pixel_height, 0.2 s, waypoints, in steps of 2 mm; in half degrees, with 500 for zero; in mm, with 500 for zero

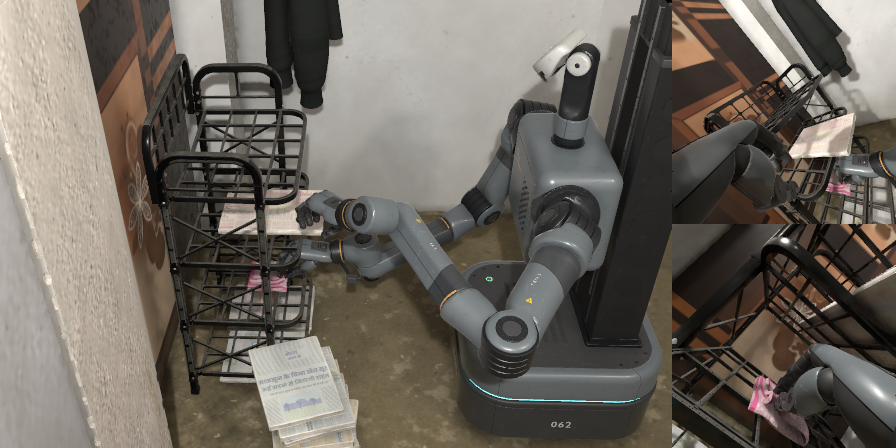R -146 1268 1507, -67 74 4, -74 -67 3, 0, tips 16 40 125, 24 53 126, 6 53 126, -13 48 121. L -44 985 1326, -29 90 31, 60 43 -67, 24, tips 17 -27 123, 25 -67 125, 6 -67 125, -14 -67 121. Camera 1544, -1 59 80, 100 1 0

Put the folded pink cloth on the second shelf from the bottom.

R283271139500500501500t507541478i498475488m500487493r500500500 L319225280500500500501t500500500i500500500m500499500r500500500
